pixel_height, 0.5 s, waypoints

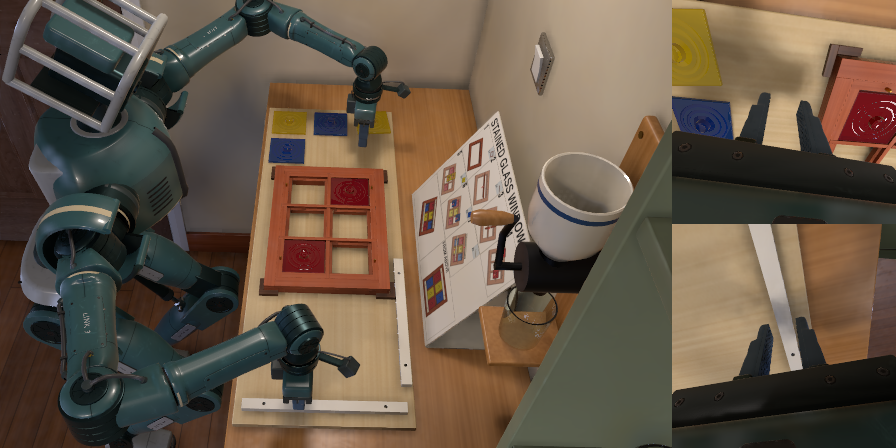R -23 1053 544, 0 100 0, -1 0 -100, 28. L 108 1037 1220, 0 100 -1, -12 -1 -99, 31. Base. Camera 1118, 3 74 67, 100 -4 0

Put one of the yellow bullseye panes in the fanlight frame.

R298393065 L373105071501487500500 B500500500
